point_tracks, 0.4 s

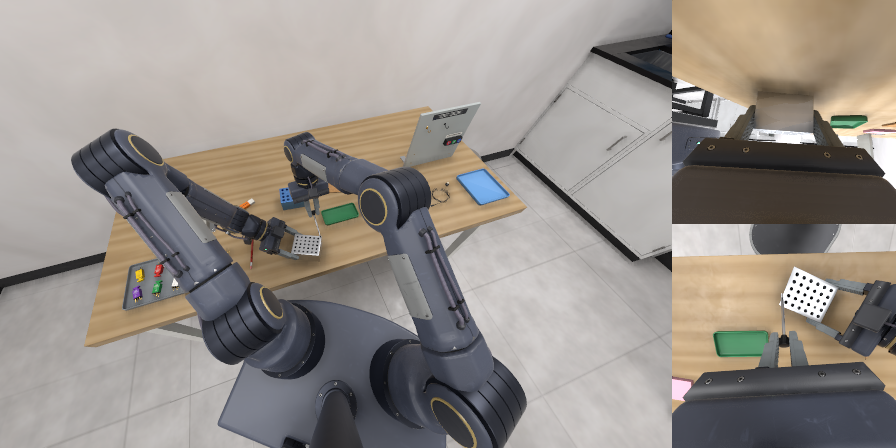R -74 -40 734, 6 68 73, -93 31 -21, 14. L -137 78 788, 75 41 51, 10 -84 53, 75. Camera 738, 0 -54 -84
0: (306.6, 180.9, 0.646)
1: (317.2, 209.2, 0.738)
2: (307.3, 212.4, 0.730)
10: (265.0, 231.8, 0.726)
11: (298.6, 233.5, 0.813)
12: (293.5, 257.6, 0.762)

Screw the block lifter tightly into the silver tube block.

0: (296.2, 188.5, 0.605)
1: (303.4, 211.9, 0.710)
2: (298.5, 215.8, 0.702)
10: (265.2, 231.9, 0.727)
11: (298.5, 234.8, 0.811)
12: (294.0, 256.4, 0.766)
